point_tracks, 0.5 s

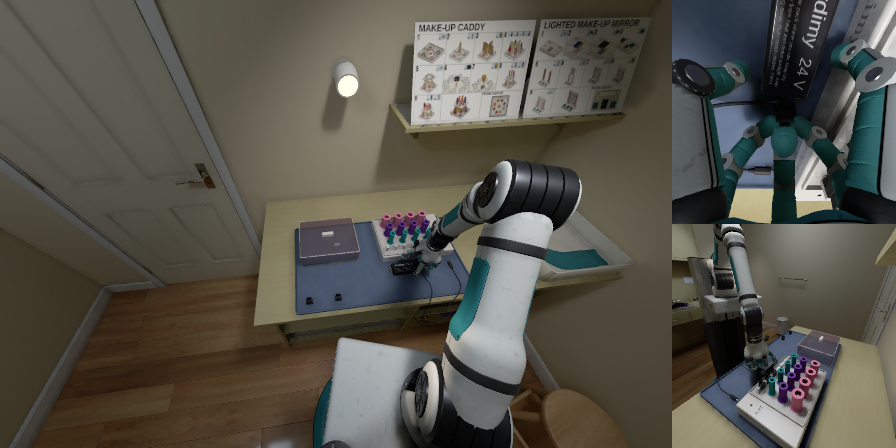R 361 163 944, 1 58 82, 58 -67 47, 48, tips 0 -61 147, 72 -24 147, 9 10 144, 12 -17 99, -11 -5 145. Base. Camera 868, 0 -65 -76
0: (430.4, 248.0, 0.846)
1: (417.4, 267.9, 0.928)
2: (423.8, 255.8, 0.960)
3: (0.000, -0.061, 0.147)
4: (0.072, -0.024, 0.147)
5: (0.009, 0.010, 0.144)
6: (0.012, -0.017, 0.099)
7: (-0.011, -0.005, 0.145)
base: (0.000, 0.000, 0.000)

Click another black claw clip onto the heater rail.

0: (433.2, 243.0, 0.823)
1: (421.5, 263.2, 0.907)
2: (423.9, 252.4, 0.935)
3: (0.000, -0.061, 0.146)
5: (-0.001, 0.001, 0.135)
7: (0.002, 0.003, 0.136)
